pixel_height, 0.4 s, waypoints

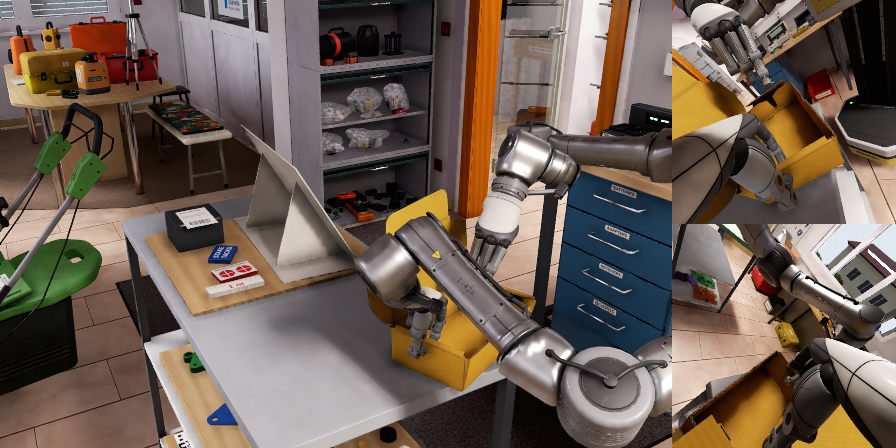R 264 547 1033, -20 98 4, -40 -5 -91, 66, tips 10 -5 134, 16 107 136, 7 47 80, -11 43 71. L 145 641 944, 1 100 2, -59 2 -81, 5, tips 17 -34 122, 19 -62 123, 7 -48 70, -11 -46 62. Base. Camera 692, -1 39 92, 100 2 0

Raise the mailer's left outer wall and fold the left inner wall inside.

R487275144500500500501t500499501i500500500m500500500r500500500 L426348051500500500495t500495498i501505497m500499503r500501501 B500500500
